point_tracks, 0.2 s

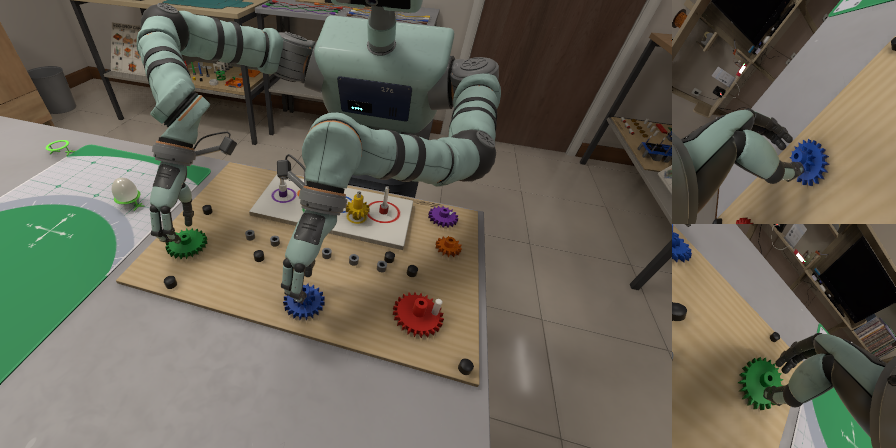R -273 8 622, -3 74 67, -29 64 -71, 30, tips 13 18 105, 20 61 105, 6 60 105. L -49 85 528, -3 74 67, 30 -64 71, 29, tips 13 -19 104, 20 -60 105, 5 -60 105. Base. Camera 482, 3 -74 -67
0: (158.8, 170.2, 0.541)
1: (187.9, 218.7, 0.639)
2: (170.8, 237.1, 0.604)
3: (0.013, 0.018, 0.105)
4: (0.020, 0.061, 0.105)
5: (0.006, 0.060, 0.105)
10: (298.7, 220.5, 0.447)
11: (307.6, 268.5, 0.545)
12: (295.7, 293.1, 0.510)
13: (0.013, -0.019, 0.104)
14: (0.020, -0.060, 0.105)
15: (0.005, -0.060, 0.105)
base: (0.000, 0.000, 0.000)

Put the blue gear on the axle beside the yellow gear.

0: (159.3, 170.4, 0.540)
1: (188.4, 219.0, 0.639)
2: (171.3, 237.3, 0.603)
10: (299.5, 220.4, 0.447)
11: (308.2, 268.5, 0.545)
12: (296.4, 293.0, 0.510)
14: (0.019, -0.060, 0.106)
15: (0.005, -0.060, 0.106)
